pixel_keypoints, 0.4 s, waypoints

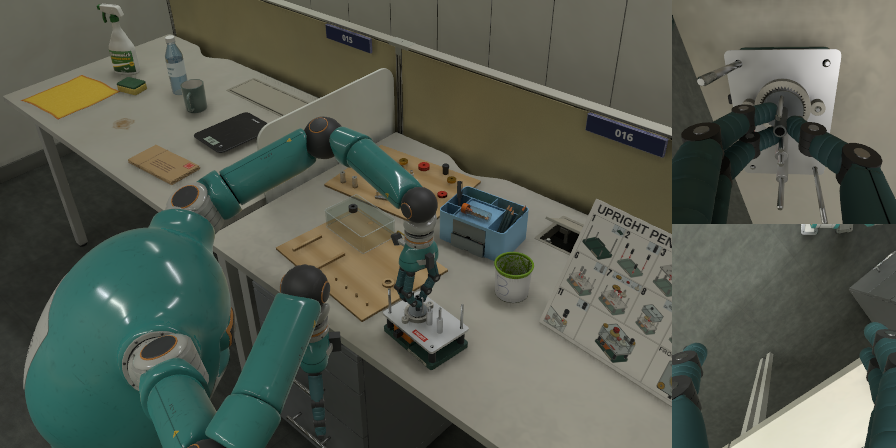R -29 285 1257, 7 80 59, -6 -59 81, 126, tips 0 -75 146, 12 74 147, -12 74 147. L 178 158 1607, 6 83 55, 84 -34 43, 4, tips 0 10 145, 12 -13 146, -12 -9 147. Base. Camera 1196, -7 -80 -59

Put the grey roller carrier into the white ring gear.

L581543502584607501578613503t500494497i500505498m500505498 B500500500
